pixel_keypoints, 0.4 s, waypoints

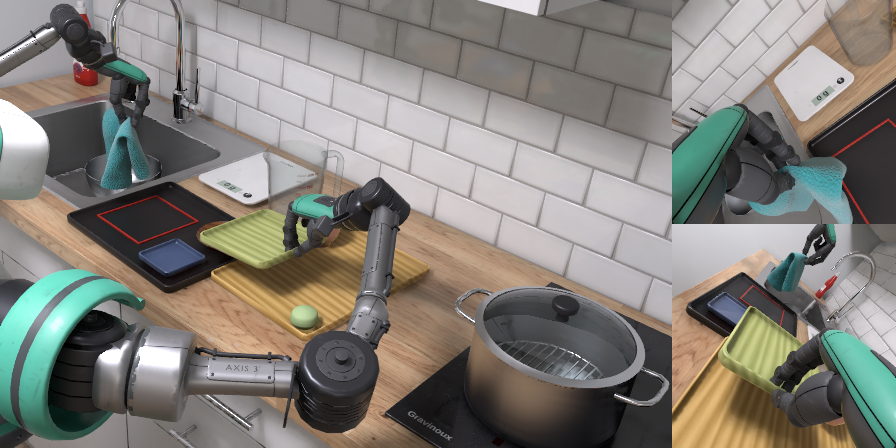R -69 40 1341, -33 70 64, -65 -66 39, 0, tips 14 39 123, 23 51 125, 6 52 125, -10 43 56, -22 42 51. L -395 -202 1533, -9 87 48, -73 28 -63, 2, tips 9 -34 124, 23 -49 125, 5 -54 125, -10 -43 56, -22 -42 51. Base. Camera 779, 8 -87 -48

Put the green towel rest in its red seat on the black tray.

R439434528422515527416503526t505532483i496481490m499481488r500500500l500500500 L266243515265334515273331512t508476492i497509496m500512494r500500500l501501501 B500500500
